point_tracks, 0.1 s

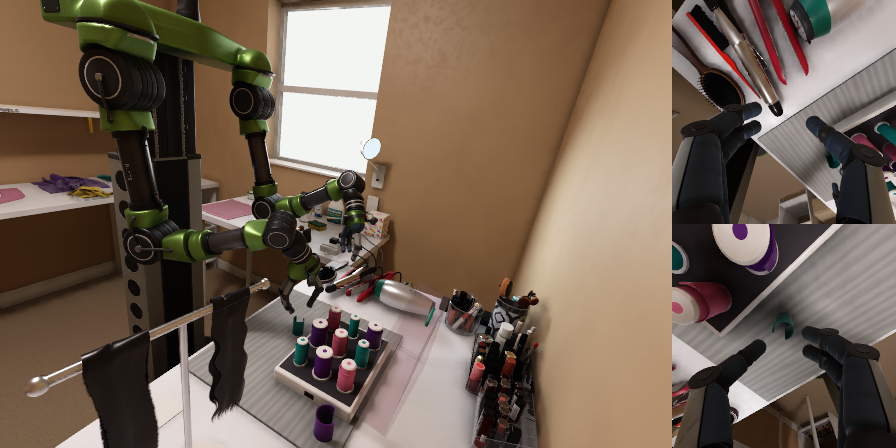R -99 223 838, -12 94 31, -89 4 -46, 39, tips 0 -29 145, 12 28 147, -12 28 147. L 48 97 1029, -12 94 32, 31 34 -88, 49, tips 0 33 145, 12 -32 146, -12 -33 147. Base. Camera 593, 12 -94 -32
0: (303.1, 264.4, 0.800)
1: (309.2, 301.6, 0.852)
2: (289.0, 304.9, 0.824)
3: (0.000, -0.029, 0.145)
4: (0.012, 0.028, 0.147)
5: (-0.012, 0.028, 0.147)
10: (354.3, 218.2, 0.990)
11: (352.9, 255.9, 0.998)
12: (345.7, 247.3, 1.059)
13: (0.000, 0.033, 0.145)
14: (0.012, -0.032, 0.146)
15: (-0.012, -0.033, 0.147)
base: (0.000, 0.000, 0.000)

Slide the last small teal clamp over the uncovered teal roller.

0: (302.8, 267.9, 0.805)
1: (308.9, 304.7, 0.856)
2: (288.8, 308.2, 0.829)
3: (0.000, -0.028, 0.146)
10: (354.2, 218.2, 0.990)
11: (352.8, 255.9, 0.998)
12: (345.6, 247.2, 1.060)
14: (0.012, -0.033, 0.146)
15: (-0.012, -0.032, 0.147)
